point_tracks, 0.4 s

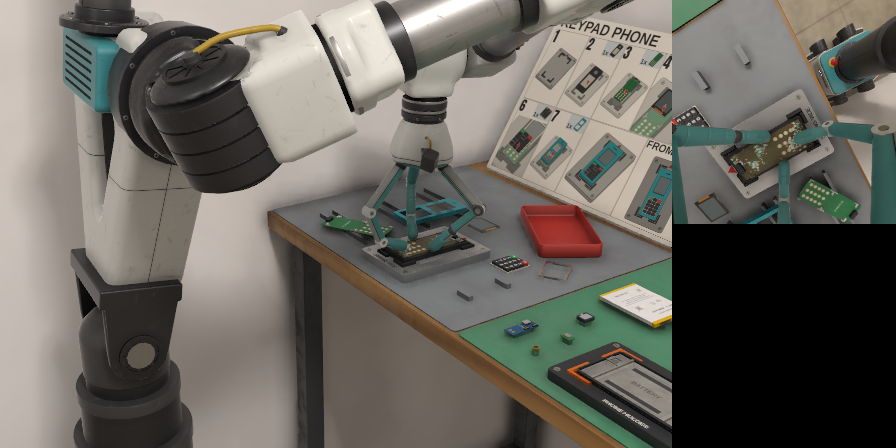R 109 51 1256, -3 94 35, -88 -19 43, 37, tips 0 -27 167, 18 11 167, -24 14 167. Camera 537, -1 -92 -39
0: (418.4, 177.7, 1.214)
1: (432.0, 263.7, 1.244)
2: (394.3, 255.1, 1.268)
3: (0.000, -0.027, 0.167)
4: (0.018, 0.011, 0.167)
5: (-0.024, 0.014, 0.167)

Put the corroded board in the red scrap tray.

0: (419.7, 175.1, 1.213)
1: (427.9, 260.1, 1.247)
2: (400.5, 253.9, 1.265)
3: (0.000, -0.023, 0.166)
4: (0.019, 0.011, 0.166)
5: (-0.020, 0.011, 0.166)
